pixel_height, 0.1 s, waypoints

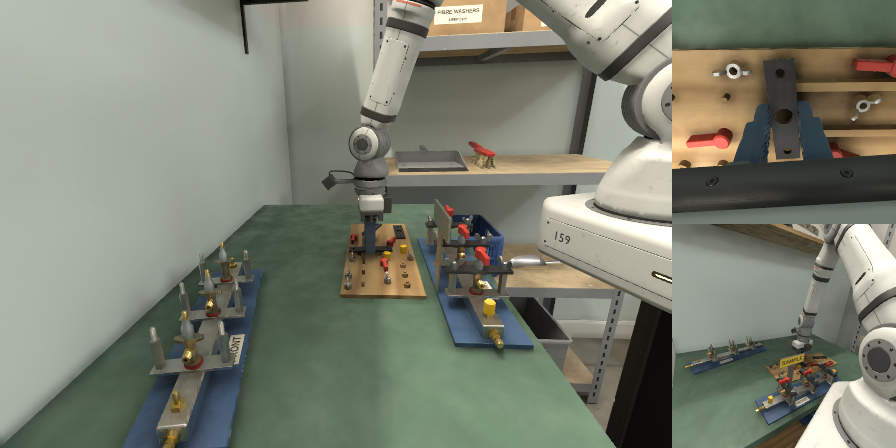R 66 291 729, 0 100 0, 1 0 100, 23. Base. Camera 320, -1 31 95, 100 3 0

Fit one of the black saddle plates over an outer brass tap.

R369240041500499500477 B499500500
